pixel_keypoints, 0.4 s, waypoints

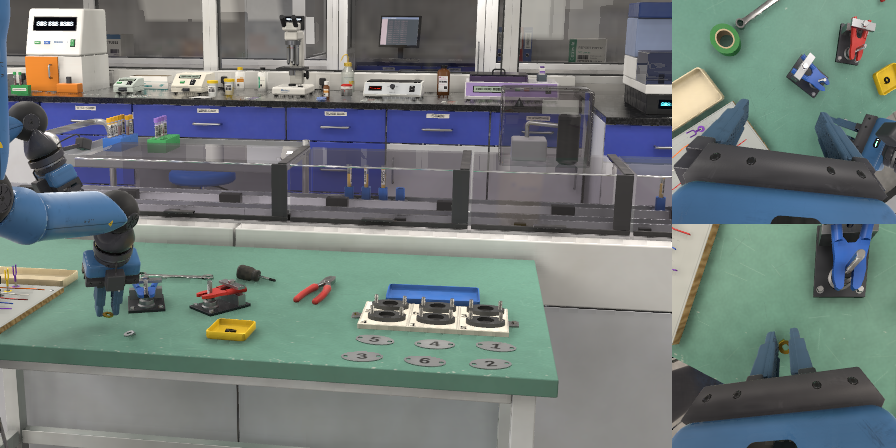R -428 154 1708, -22 79 57, 91 -5 42, 19. L -507 -2 1809, 35 86 37, 62 8 -78, 94. Camera 572, 1 -97 -22

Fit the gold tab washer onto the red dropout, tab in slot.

R278540501265616500280614499 L217417500
